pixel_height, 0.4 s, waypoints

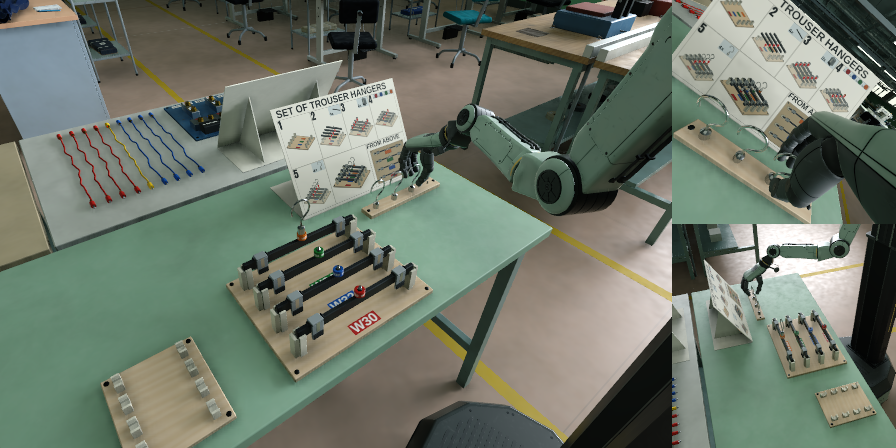R 238 642 1007, -5 100 6, -60 -8 79, 28, tips 20 32 149, 27 80 150, 5 79 150, -16 80 145. Base. Camera 709, 1 63 77, 100 -2 0

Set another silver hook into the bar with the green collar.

R411184035500501501487t500507500i500492500m500492500r500492500 B499500500
